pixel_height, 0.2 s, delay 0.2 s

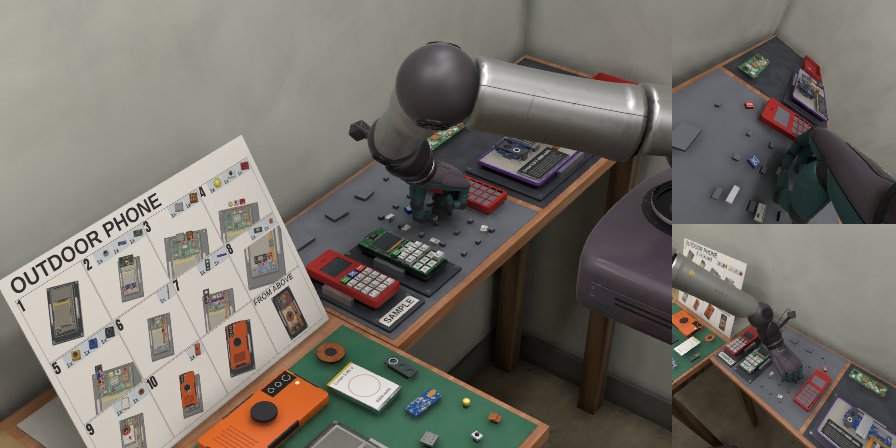R 136 1067 1507, 0 100 0, 72 0 69, 0, tips 17 34 107, 19 56 108, 6 43 71, -10 40 63, -21 40 57. Base. Camera 1071, -1 58 81, 100 2 0

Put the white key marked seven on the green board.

R430213039500457500499t501505498i501497499m500500496r500500496l501500497 B500500500
